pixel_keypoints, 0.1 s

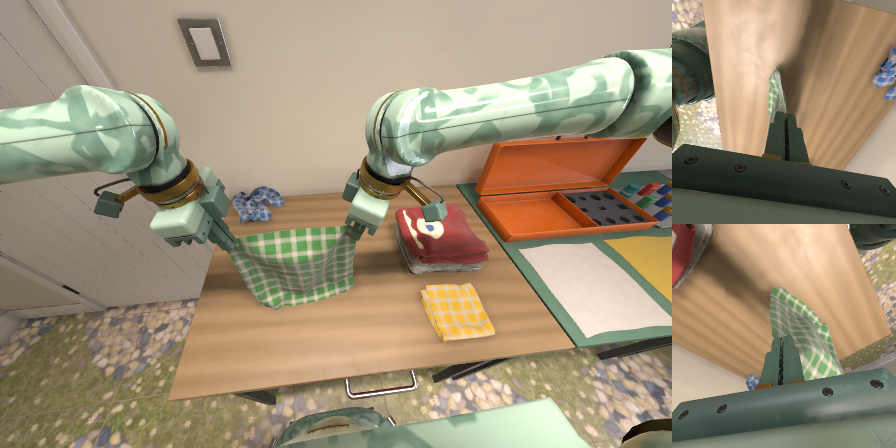R 40 14 420, -20 59 78, -38 69 -62, 2. L -194 31 397, 13 61 78, -6 -79 62, 2. Base. Head -8 48. Camera 1346, 0 -67 -74

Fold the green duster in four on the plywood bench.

R538434558519498541516506551 L353445564395510545393521555
